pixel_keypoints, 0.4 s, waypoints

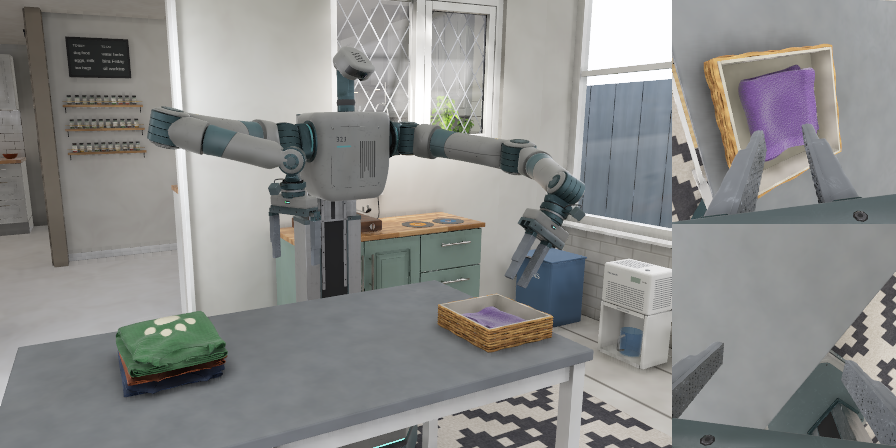R -109 88 1443, 2 98 19, -79 -10 60, 128. L 451 135 1332, -50 86 -7, -76 -47 -44, 40. Base. Camera 517, -1 -98 -19

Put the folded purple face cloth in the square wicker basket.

R457482500480553500439542501 L704488494674542494689558495 B500500500
